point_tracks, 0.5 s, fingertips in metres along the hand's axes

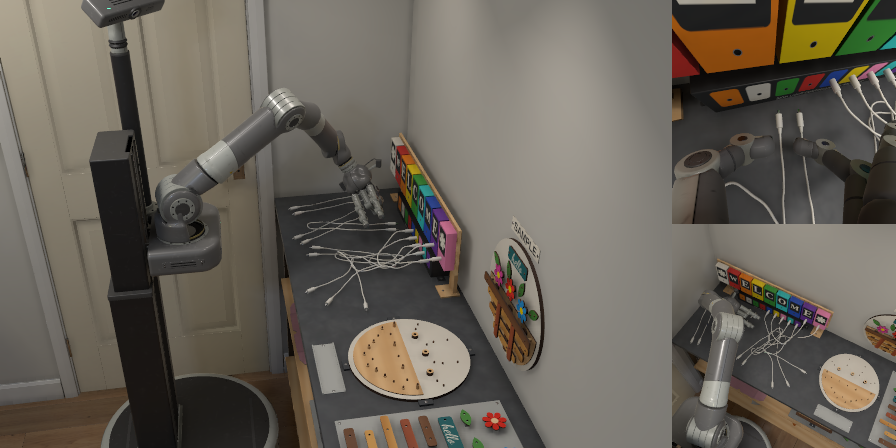R 150 -51 2529, 58 78 24, -16 40 -90, 21, tips 0 -23 158, 30 125 157, 0 21 160, -30 125 157. Base. Camera 2144, -1 -86 -50
0: (358.7, 180.4, 2.500)
1: (379.6, 205.9, 2.548)
2: (378.3, 210.5, 2.511)
3 thumb: (0.000, -0.023, 0.158)
4 index: (0.030, 0.125, 0.157)
5 middle: (0.000, 0.021, 0.160)
6 ring: (-0.030, 0.125, 0.157)
base: (0.000, 0.000, 0.000)

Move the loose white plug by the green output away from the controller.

0: (359.2, 182.5, 2.505)
1: (380.1, 207.7, 2.553)
2: (378.8, 212.4, 2.516)
4 index: (0.030, 0.125, 0.156)
6 ring: (-0.030, 0.125, 0.156)
